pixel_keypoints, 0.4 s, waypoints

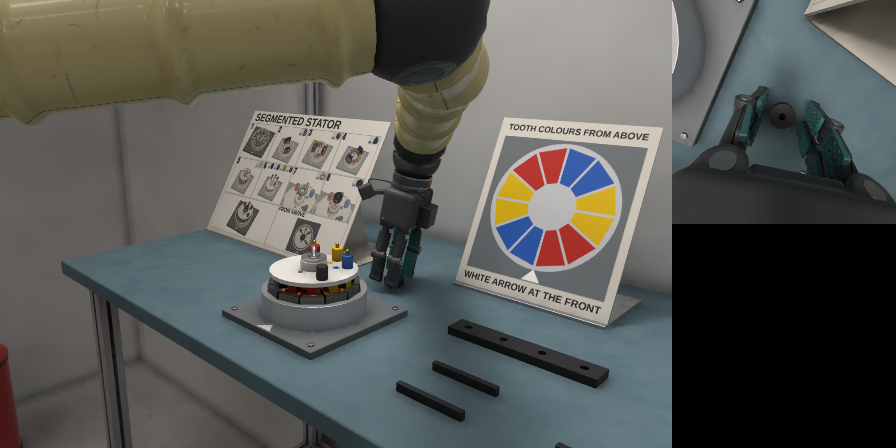R 98 77 1024, -15 92 36, 53 -23 82, 48. Base. Camera 368, 0 -97 -26

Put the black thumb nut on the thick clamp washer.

R558469512552580498562562503 B500500500
